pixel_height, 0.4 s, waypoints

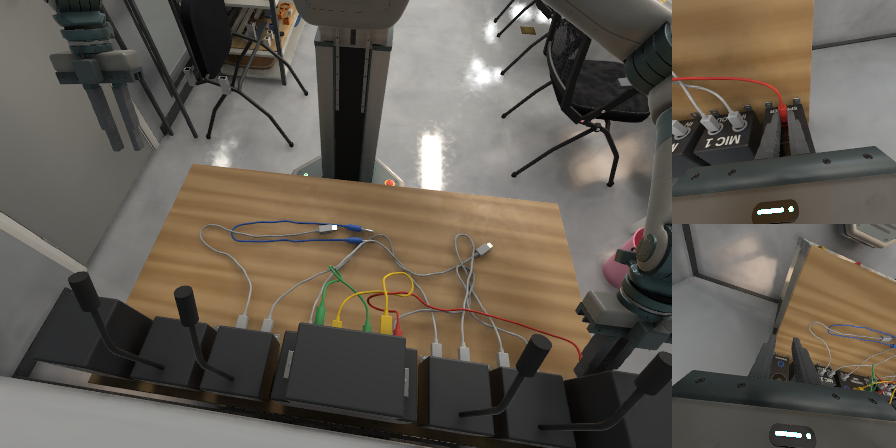R -421 492 492, 2 91 -42, 100 0 4, 30. L 442 634 85, -6 90 -43, 99 0 -14, 14. Base. Camera 693, 0 85 52, 100 0 0

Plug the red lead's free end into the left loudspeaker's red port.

R126143201 L589371059500500500515 B500500500
